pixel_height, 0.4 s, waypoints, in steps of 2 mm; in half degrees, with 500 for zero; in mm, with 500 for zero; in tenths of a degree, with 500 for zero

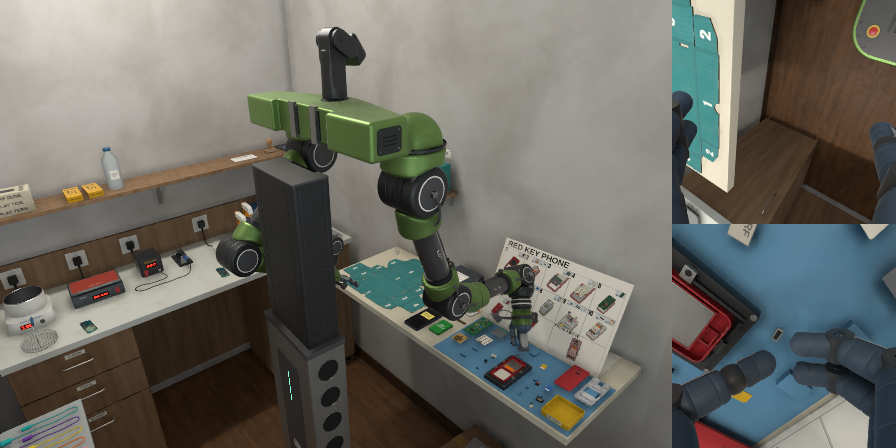R 531 1002 1179, 3 100 -2, 11 1 99, 10, tips 0 -14 129, 12 13 131, -12 13 131. L -35 921 1393, 34 89 30, -66 45 -60, 126, tips 0 75 145, 12 -74 147, -12 -74 147. Base. Camera 1931, -2 41 91, 100 6 0

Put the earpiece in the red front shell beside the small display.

R518347464494428503501t500500500i500500500m500500500 L340297505500500500500 B500500500
